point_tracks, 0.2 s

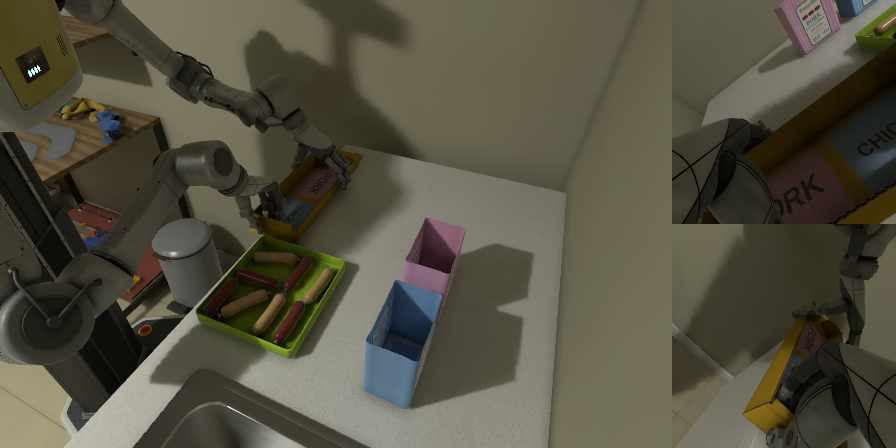R -162 -3 904, 16 82 55, 43 -56 71, 22, tips 16 33 134, 24 71 135, 7 70 135, -11 66 131. L -50 -116 1049, 0 76 65, -91 -27 32, 104, tips 8 19 129, 25 -130 123, 6 -123 127, -11 -126 123. Base. Camera 607, -1 -77 -64
0: (248.1, 174.7, 0.838)
1: (257.9, 227.1, 0.890)
2: (268.1, 216.8, 0.919)
3: (0.016, 0.033, 0.134)
4: (0.024, 0.071, 0.135)
5: (0.007, 0.070, 0.135)
6: (-0.011, 0.066, 0.131)
10: (314.3, 137.3, 0.972)
11: (295.2, 173.2, 1.069)
12: (337.5, 184.4, 1.029)
13: (0.008, 0.019, 0.129)
14: (0.025, -0.130, 0.123)
15: (0.006, -0.123, 0.127)
16: (-0.011, -0.126, 0.123)
base: (0.000, 0.000, 0.000)

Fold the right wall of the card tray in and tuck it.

0: (248.6, 174.8, 0.838)
1: (258.4, 227.2, 0.890)
2: (268.5, 217.0, 0.919)
3: (0.015, 0.033, 0.134)
4: (0.024, 0.070, 0.135)
5: (0.006, 0.070, 0.135)
6: (-0.011, 0.065, 0.131)
10: (313.6, 141.8, 0.981)
11: (294.4, 176.9, 1.079)
12: (336.4, 188.3, 1.040)
13: (0.007, 0.014, 0.131)
14: (0.025, -0.121, 0.128)
15: (0.006, -0.125, 0.127)
16: (-0.011, -0.125, 0.124)
